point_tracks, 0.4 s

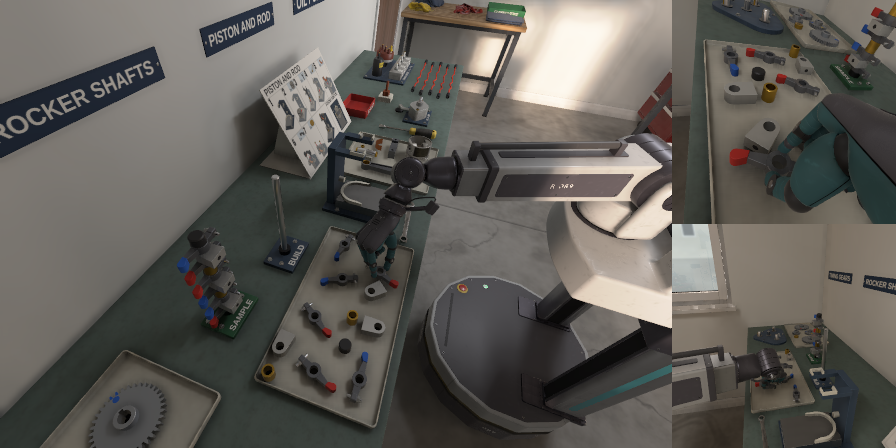R 105 107 718, 15 87 47, -84 36 -40, 5, tips 15 30 122, 15 68 123, 7 32 70, -8 29 65, -17 31 57. Base. Camera 624, 4 -69 -72
0: (374.7, 224.0, 0.662)
1: (383.5, 265.9, 0.723)
2: (375.3, 270.4, 0.713)
3: (0.015, 0.030, 0.122)
4: (0.015, 0.068, 0.123)
5: (0.007, 0.032, 0.070)
6: (-0.008, 0.029, 0.065)
7: (-0.017, 0.031, 0.057)
base: (0.000, 0.000, 0.000)

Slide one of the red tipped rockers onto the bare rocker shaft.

0: (364.5, 189.8, 0.614)
1: (371.1, 240.3, 0.669)
2: (362.8, 242.5, 0.664)
3: (0.016, 0.042, 0.118)
4: (0.016, 0.056, 0.121)
5: (0.007, 0.033, 0.070)
6: (-0.008, 0.029, 0.063)
7: (-0.016, 0.031, 0.058)
